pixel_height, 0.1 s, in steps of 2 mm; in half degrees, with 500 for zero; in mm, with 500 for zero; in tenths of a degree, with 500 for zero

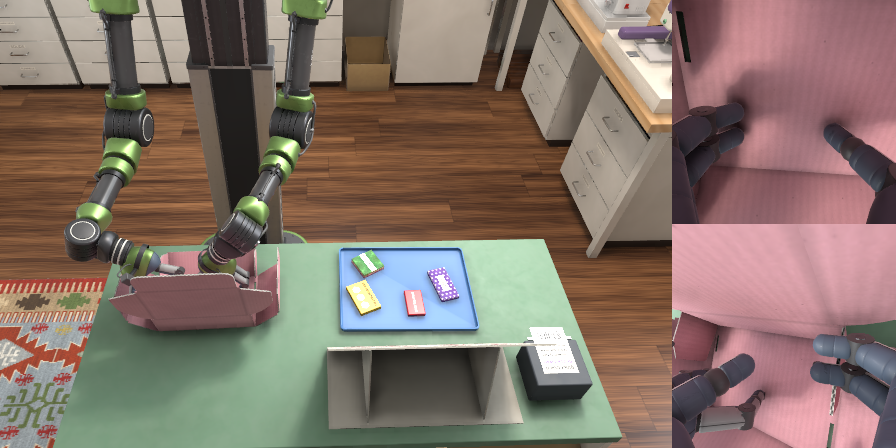R -379 1030 692, 49 78 -38, -87 40 -29, 42, tips 0 -31 129, 12 30 131, -12 27 129. L -273 1105 778, 1 100 -1, -100 1 -6, 66, tips 0 42 142, 12 -41 142, -12 -41 143. Base. Camera 1971, 1 74 68, 100 -1 0

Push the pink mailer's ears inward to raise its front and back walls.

R170299463501500499501t500501500i500500500m500503502 L225293426501500497503t500505501i500500500m500504500 B500500500
